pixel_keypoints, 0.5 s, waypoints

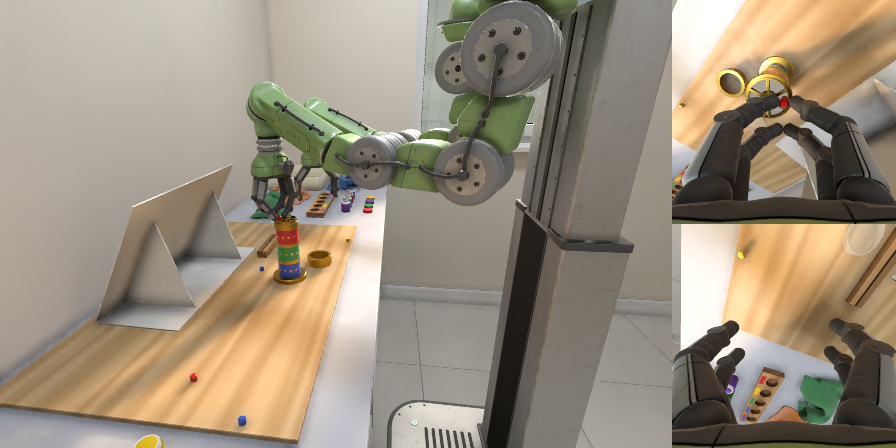R -63 -99 1184, 2 94 34, -96 11 -26, 100, tips 19 -58 146, 18 59 147, -18 58 147, -18 -58 147. L -149 -29 887, 2 94 34, -80 22 -56, 10, tips 19 13 147, 18 -13 148, -18 -8 146, -18 7 146. Base. Camera 1260, -2 -94 -34

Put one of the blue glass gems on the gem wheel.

R479399500498451502461456499t500499500i500500500m500500500r500501500 L437395501433471497448467503t500506500i500493500m500489501r500511501 B500500500
